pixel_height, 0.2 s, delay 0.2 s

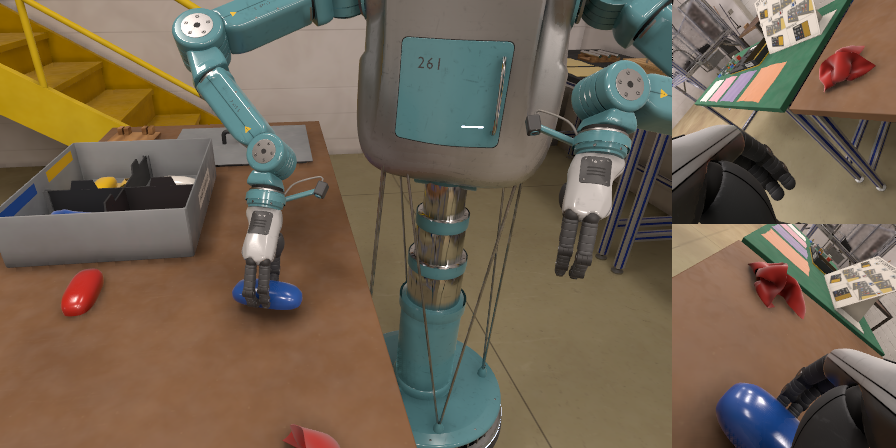R -113 470 632, 0 100 0, -20 0 -98, 44, tips 15 16 124, 21 74 125, 4 74 125. L 306 337 526, 0 100 0, 35 0 94, 34, tips 15 -22 124, 21 -71 125, 4 -71 125. Base. Camera 510, 0 48 88, 100 0 0

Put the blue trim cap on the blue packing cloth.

R253261088500508499485t500517497i500490498m500493498 L564257172500500500499t500501500m500500500 B500500500
